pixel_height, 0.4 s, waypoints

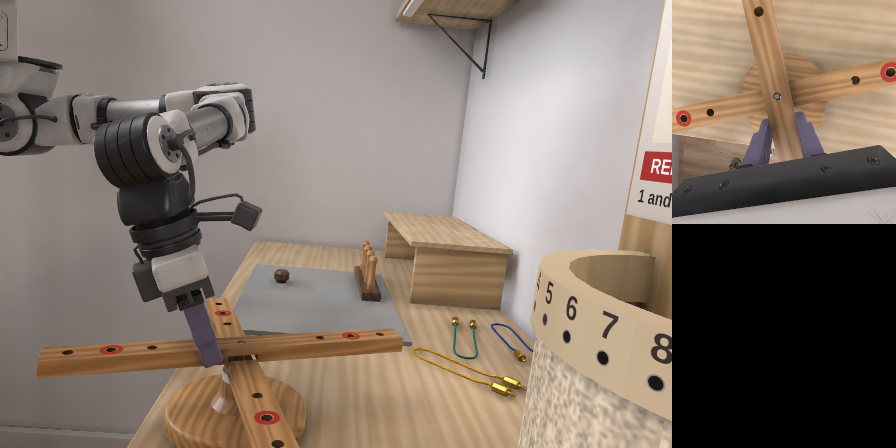R -121 236 528, 32 94 12, 36 0 -93, 31. Base. Camera 331, 1 16 99, 100 -9 0

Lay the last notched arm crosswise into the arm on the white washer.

R207350090500500500489
